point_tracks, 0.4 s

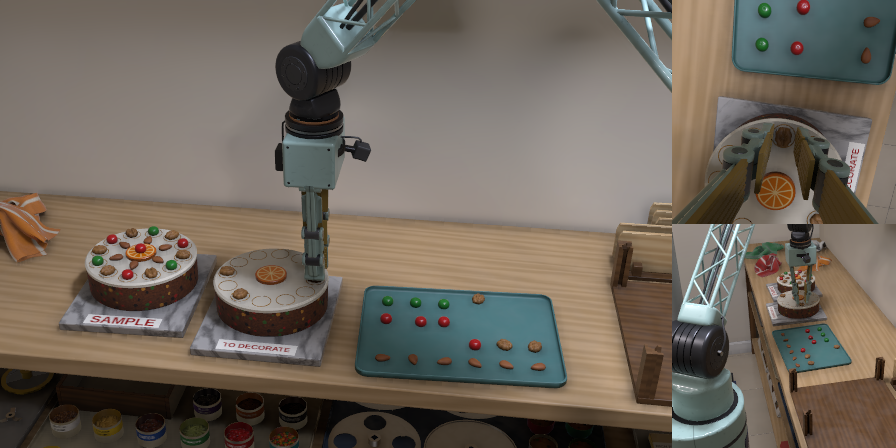R -33 62 1489, 0 87 49, -14 48 -87, 27. Camera 883, 0 -88 -48
0: (314.4, 196.0, 1.430)
1: (317.6, 252.6, 1.509)
2: (313.1, 267.3, 1.468)

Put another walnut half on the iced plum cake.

0: (365.5, 192.3, 1.403)
1: (362.2, 249.5, 1.483)
2: (366.5, 266.0, 1.438)
